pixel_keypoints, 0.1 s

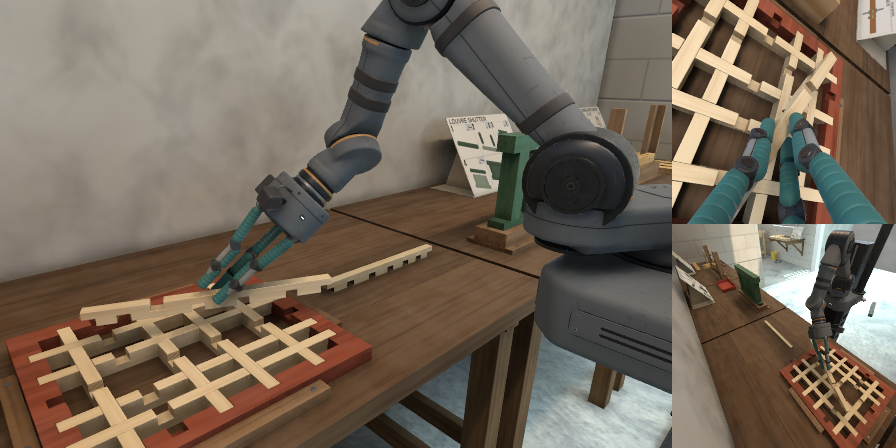R -181 96 687, -70 72 -1, -64 -63 -45, 21. Base. Camera 397, 1 -95 -31

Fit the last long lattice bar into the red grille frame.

R419519484372622455358607455 B500500500
